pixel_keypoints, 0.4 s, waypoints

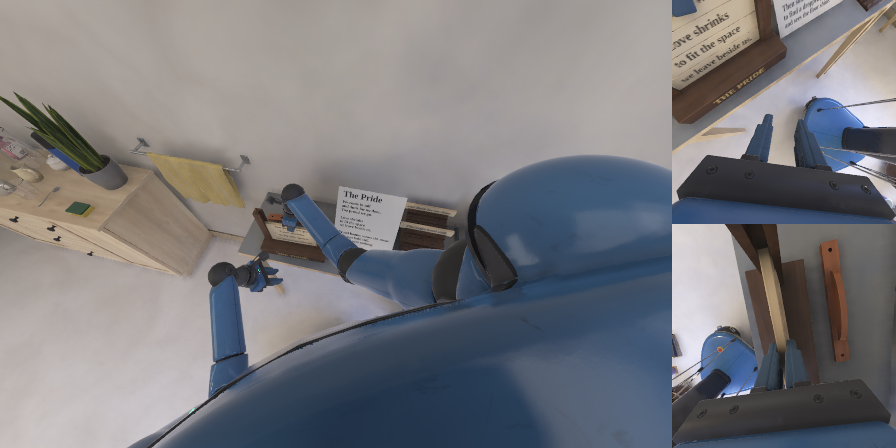R -184 13 928, -19 49 85, 18 -83 52, 11. L -223 196 836, 46 22 86, 50 73 -46, 32. Base. Camera 963, 0 -53 -85

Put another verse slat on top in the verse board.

R456480502453511496457497506 L415576500 B500500500
